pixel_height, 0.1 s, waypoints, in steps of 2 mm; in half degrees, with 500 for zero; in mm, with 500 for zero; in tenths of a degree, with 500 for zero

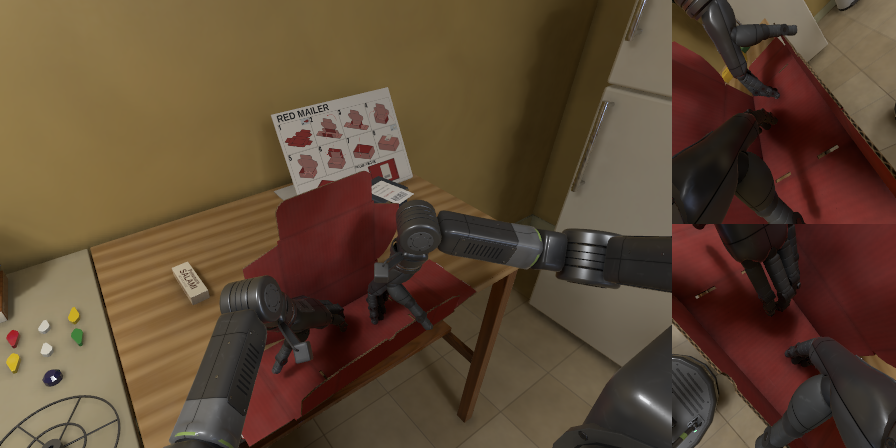R 114 614 547, 35 90 -27, -71 44 55, 96, tips 15 -16 121, 21 107 124, 4 105 125, -13 108 121, -28 105 102. L -58 630 497, -8 99 8, -76 -1 -65, 96, tips 15 29 114, 21 -122 114, 4 -123 115, -13 -124 111, -28 -118 91. Base. Camera 1496, -1 57 82, 100 2 0

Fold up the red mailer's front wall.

R398325434499500499494t501510504i500496501m500498500r500493501l500496503 L310347433500500500500t499499500i500501500m500500500r500500499l500499499 B500500500
